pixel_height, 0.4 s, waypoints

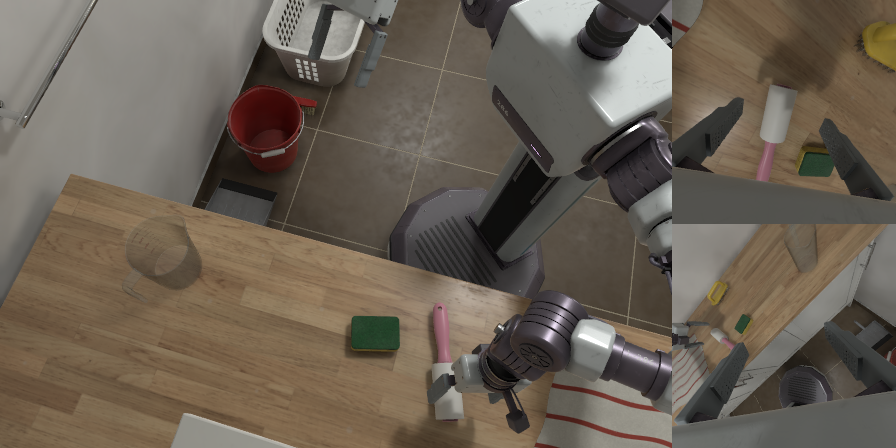R -4 754 581, -33 73 -59, -69 24 68, 104. L 213 989 61, -20 95 -23, -98 -21 -1, 104. Camera 1095, -1 93 36, 100 1 0

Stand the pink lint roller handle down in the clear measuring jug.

R337064341 L462395097502499498500
